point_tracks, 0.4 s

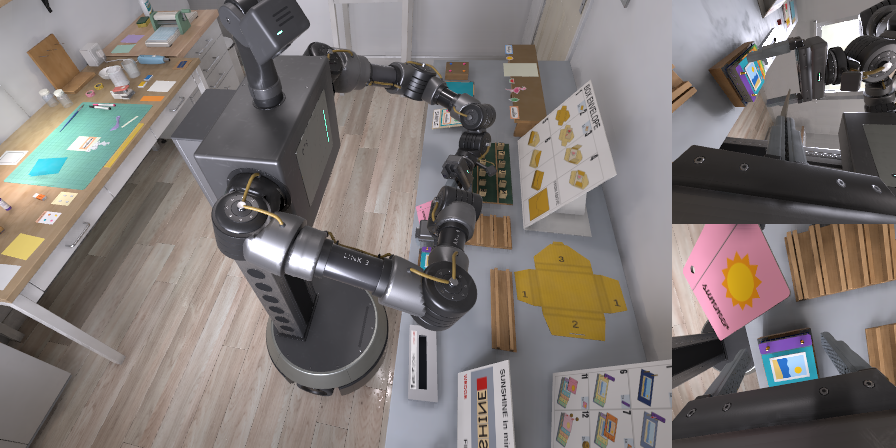R 295 55 1085, 19 34 92, 97 8 -23, 98. L 313 -72 1096, -52 83 -22, -53 -51 -68, 2. Base. Camera 1018, -12 -61 -79
0: (440.4, 228.2, 0.975)
1: (416.4, 240.1, 1.099)
2: (458.9, 244.0, 1.072)
10: (461.0, 165.5, 1.122)
11: (441.3, 196.2, 1.088)
12: (443.8, 200.3, 1.103)
base: (0.000, 0.000, 0.000)

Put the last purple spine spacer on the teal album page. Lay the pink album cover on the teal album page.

0: (437.0, 243.3, 0.909)
1: (416.2, 246.7, 1.040)
2: (461.0, 241.8, 1.007)
10: (460.9, 165.7, 1.121)
11: (441.4, 196.7, 1.088)
12: (443.7, 200.5, 1.102)
